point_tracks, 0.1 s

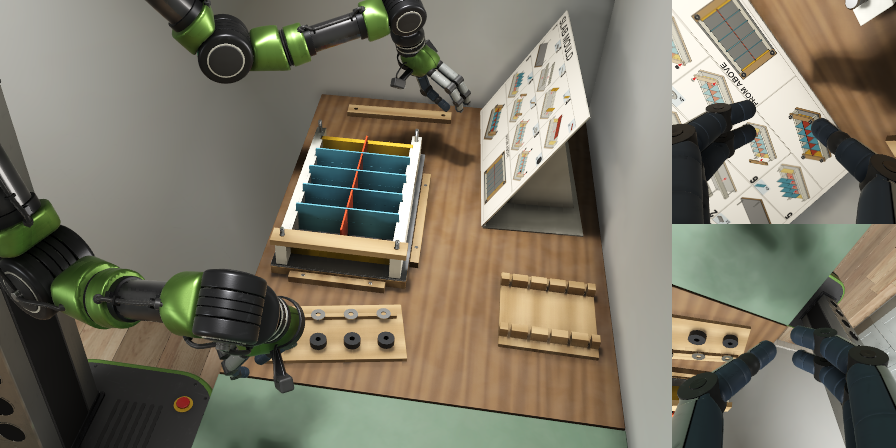R -116 188 1069, -28 49 82, -88 21 -42, 12, tips 0 -15 145, 12 14 146, -12 14 147. L 239 -248 1592, 63 71 31, -40 -5 92, 46, tips 0 32 145, 12 -32 146, -12 -31 146. Base. Camera 1833, 0 -76 -64
0: (268.6, 325.4, 0.970)
1: (261.4, 355.7, 1.076)
2: (239.7, 362.2, 1.062)
3: (0.000, -0.015, 0.145)
4: (0.012, 0.014, 0.146)
5: (-0.012, 0.014, 0.147)
10: (416.7, 56.8, 1.554)
11: (442.9, 103.8, 1.622)
12: (460.2, 100.9, 1.561)
13: (0.000, 0.032, 0.145)
14: (0.012, -0.032, 0.146)
15: (-0.012, -0.031, 0.146)
base: (0.000, 0.000, 0.000)

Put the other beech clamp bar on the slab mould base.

0: (268.6, 325.5, 0.970)
1: (261.3, 355.8, 1.075)
2: (239.7, 362.3, 1.062)
5: (-0.012, 0.014, 0.146)
10: (407.9, 50.3, 1.607)
11: (424.5, 97.3, 1.688)
12: (435.1, 103.8, 1.627)
